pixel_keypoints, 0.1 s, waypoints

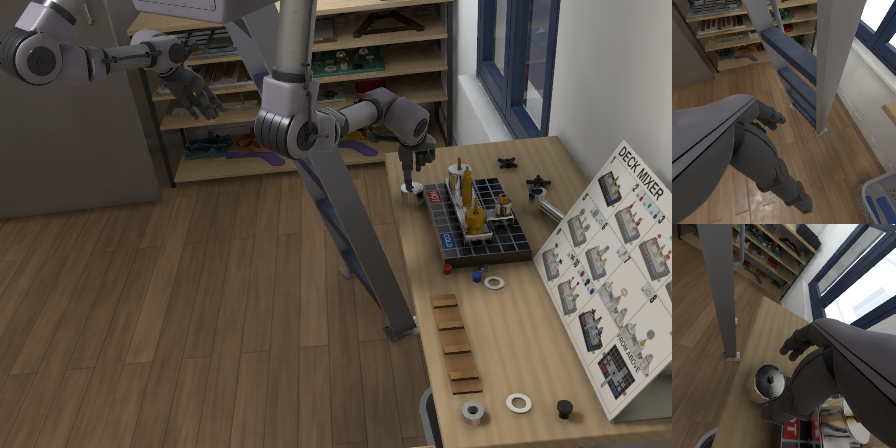R 180 -115 1569, 10 83 56, 24 -56 79, 73, tips 15 3 124, 24 91 126, 5 91 126, -11 40 66, -27 38 59. L -299 -275 1627, 56 79 24, 5 25 -97, 96, tips 15 12 123, 26 -105 124, 5 -106 125, -16 -106 122, -40 -102 103. Base. Camera 867, -10 -83 -56

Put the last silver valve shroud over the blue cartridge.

R572366506570449504576418508t500499500i500501500m500501500r500501499l500500500 L350271500376335500383329500 B500500500
